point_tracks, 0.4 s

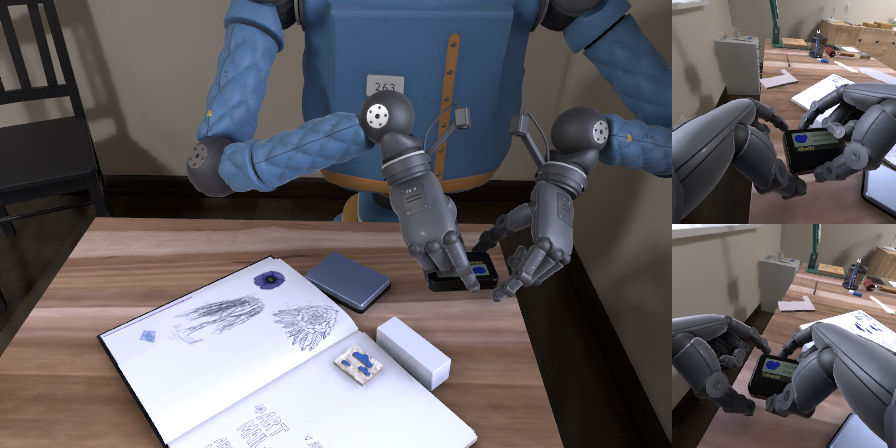R 168 56 760, 49 70 51, -9 62 -78, 37, tips 15 10 124, 27 81 125, 6 45 63, -14 43 56. L 213 62 766, -63 66 41, -17 -63 76, 49, tips 17 -2 124, 28 -91 125, 6 -44 75, -13 -40 67. Camera 570, -1 -82 -58
0: (423.7, 199.9, 0.699)
1: (459.3, 251.0, 0.782)
2: (462.9, 280.1, 0.738)
3: (0.015, 0.010, 0.124)
4: (0.027, 0.081, 0.125)
5: (0.006, 0.045, 0.063)
6: (-0.014, 0.043, 0.056)
10: (564.5, 210.0, 0.717)
11: (483.9, 252.2, 0.793)
12: (503.3, 287.9, 0.740)
13: (0.017, -0.002, 0.124)
14: (0.028, -0.091, 0.125)
15: (0.006, -0.044, 0.075)
16: (-0.013, -0.040, 0.067)

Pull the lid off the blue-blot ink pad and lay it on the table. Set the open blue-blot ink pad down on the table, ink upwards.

0: (423.4, 199.8, 0.699)
1: (459.5, 254.8, 0.776)
2: (462.1, 275.9, 0.744)
3: (0.022, 0.050, 0.115)
4: (0.024, 0.043, 0.113)
6: (-0.013, 0.043, 0.056)
10: (554.5, 209.9, 0.720)
11: (479.3, 259.7, 0.785)
12: (491.8, 282.2, 0.750)
13: (0.017, -0.005, 0.124)
14: (0.026, -0.078, 0.125)
15: (0.006, -0.044, 0.074)
